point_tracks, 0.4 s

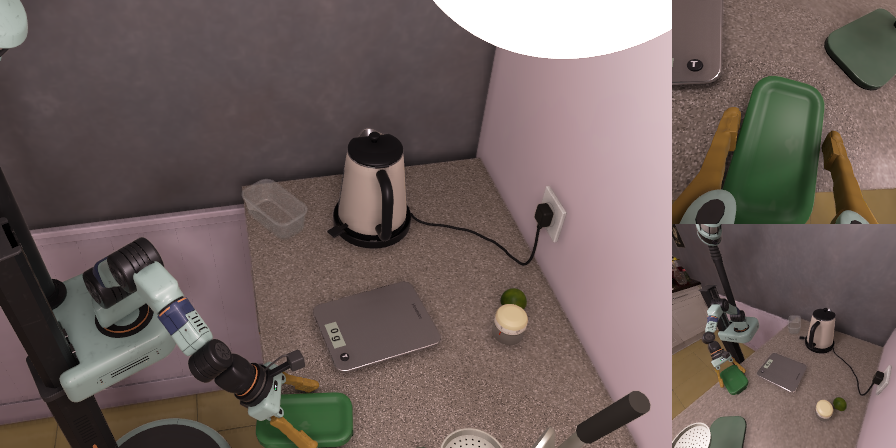R -48 334 1163, 67 53 52, 0 71 -71, 100. Camera 1080, 0 -72 -70
0: (257.7, 386.2, 1.100)
1: (308.8, 383.5, 1.206)
2: (306.6, 445.8, 1.121)

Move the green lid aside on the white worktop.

0: (241.9, 376.9, 1.079)
1: (297.9, 372.8, 1.181)
2: (291.7, 437.5, 1.101)
